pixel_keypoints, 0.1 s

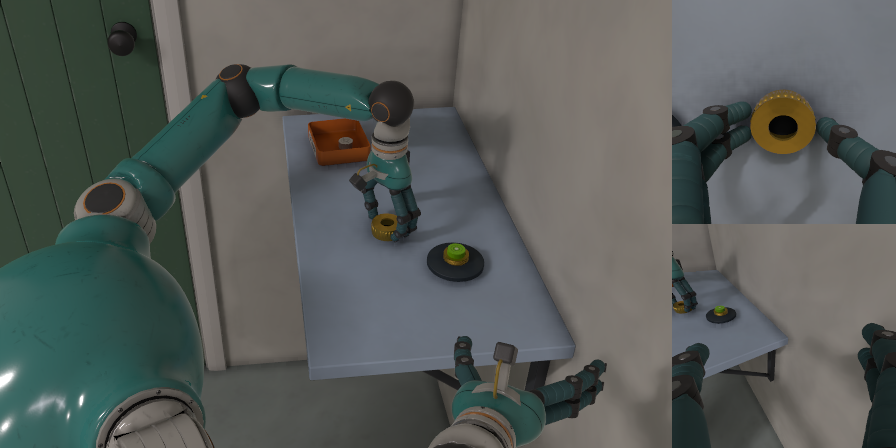R 213 154 832, 47 -30 83, 88 17 -44, 126, tips 0 -75 146, 12 74 147, -12 74 147. L 90 -5 1328, 1 80 61, -62 -47 63, 56, tips 0 37 146, 12 -36 147, -12 -36 147. Base. Camera 809, 0 -80 -59

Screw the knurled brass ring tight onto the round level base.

R657787500 L552413502538485500562511504t500496500i500504500m500504500 B500500500
